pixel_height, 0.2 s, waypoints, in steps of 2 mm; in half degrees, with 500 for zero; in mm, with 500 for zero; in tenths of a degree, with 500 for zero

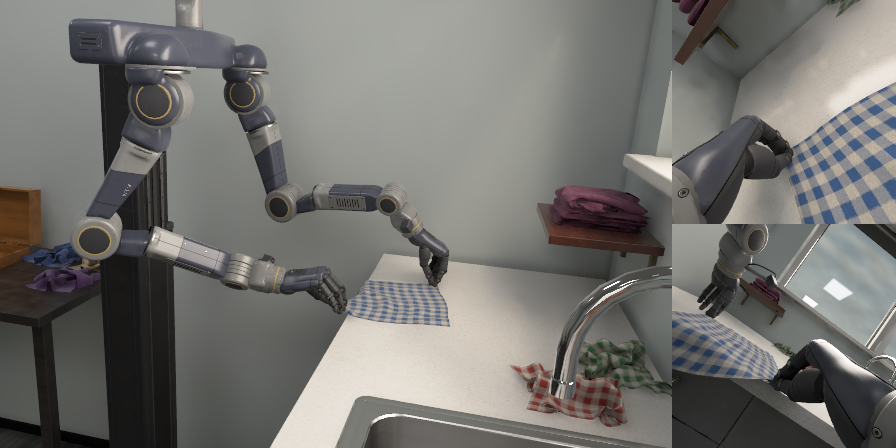R 33 510 1232, 70 71 -4, 71 -70 -9, 0, tips 17 44 125, 22 51 126, 8 49 126, -13 47 121, -28 49 110. L 268 515 1433, 0 100 5, -100 0 -1, 0, tips 17 -49 122, 22 -56 126, 8 -49 125, -13 -47 122, -28 -49 109. Base. Camera 1442, 1 25 97, 100 -5 0

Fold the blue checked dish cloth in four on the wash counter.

R339304466500500500500t504540476i496475487m497489493r500500500l500500500 L430280463500500500501t503469480i498522489m498510495r500500500l500500500 B500499500
